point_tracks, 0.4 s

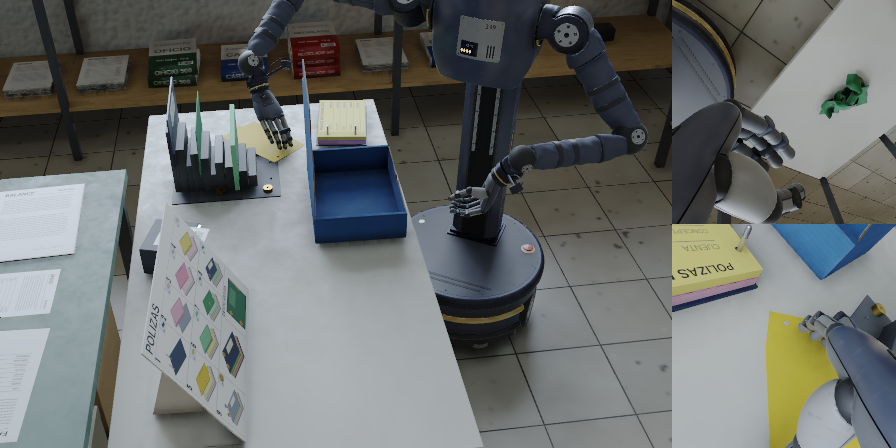R -172 -262 2342, 8 78 63, 44 54 -72, 96, tips 15 -37 106, 22 130 107, 4 131 107, -13 131 105, -31 125 83. L 323 -55 2171, -97 12 21, -22 -78 -59, 24, tips 15 -28 124, 21 -66 125, 4 -66 125, -12 -67 122, -28 -69 109. Base. Camera 2046, -2 -78 -62
0: (271.6, 98.9, 2.267)
1: (269.5, 125.6, 2.384)
2: (284.7, 143.4, 2.300)
3: (0.015, -0.037, 0.106)
4: (0.022, 0.130, 0.107)
5: (0.004, 0.131, 0.107)
6: (-0.013, 0.131, 0.105)
7: (-0.031, 0.125, 0.083)
10: (497.2, 197.0, 2.146)
11: (451.7, 196.4, 2.158)
12: (453.9, 209.0, 2.184)
13: (0.015, -0.028, 0.124)
14: (0.021, -0.066, 0.125)
15: (0.004, -0.066, 0.125)
16: (-0.012, -0.067, 0.122)
17: (-0.028, -0.069, 0.109)
base: (0.000, 0.000, 0.000)

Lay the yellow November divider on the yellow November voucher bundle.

0: (269.4, 93.0, 2.303)
1: (264.2, 119.8, 2.418)
2: (284.7, 135.8, 2.343)
3: (0.015, -0.036, 0.106)
5: (0.004, 0.124, 0.112)
6: (-0.013, 0.131, 0.104)
7: (-0.030, 0.125, 0.083)
10: (497.1, 196.9, 2.146)
11: (451.6, 196.2, 2.158)
12: (453.8, 209.0, 2.184)
13: (0.015, -0.027, 0.124)
